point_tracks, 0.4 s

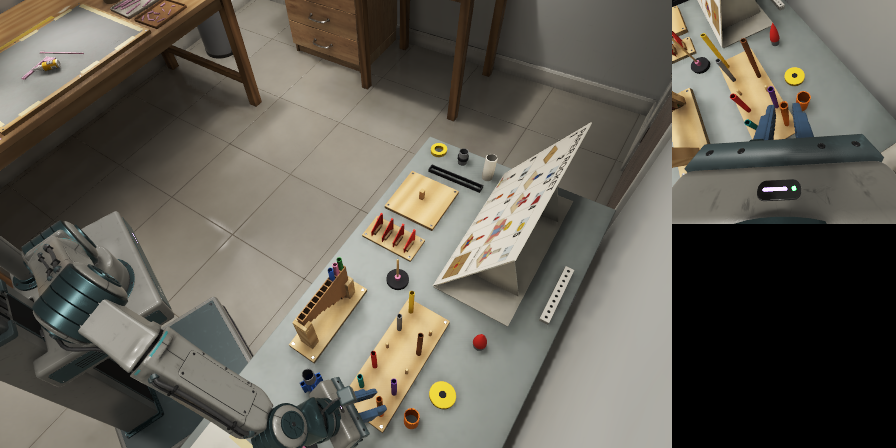R 73 337 856, 72 7 69, 47 69 -55, 24. Base. Camera 1785, -11 -57 -81
0: (327.1, 416.0, 0.773)
1: (367.5, 391.1, 0.869)
2: (379.6, 412.2, 0.844)
base: (0.000, 0.000, 0.000)

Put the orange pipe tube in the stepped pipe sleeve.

0: (330.1, 415.2, 0.778)
1: (369.9, 390.5, 0.873)
2: (382.0, 411.4, 0.849)
